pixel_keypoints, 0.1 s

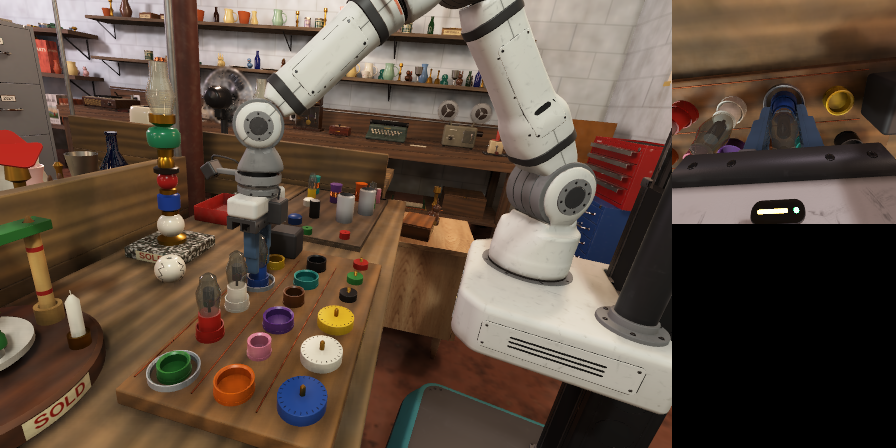R -132 62 583, -9 94 34, 25 -31 92, 28. Camera 340, 9 -93 -35

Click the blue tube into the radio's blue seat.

R422448498413563488429541507
